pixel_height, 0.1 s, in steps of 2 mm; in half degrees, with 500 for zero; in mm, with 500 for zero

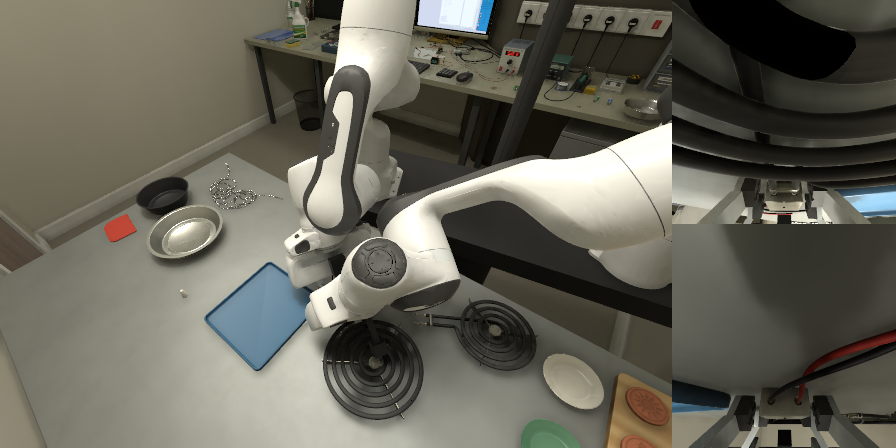R -27 586 390, 20 87 -46, 91 0 41, 48. L -1 587 333, -14 94 31, -91 0 -41, 39. Camera 1403, -4 71 70, 100 6 0

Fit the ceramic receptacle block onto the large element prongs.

R338283409500500500500 L351306408500500500505
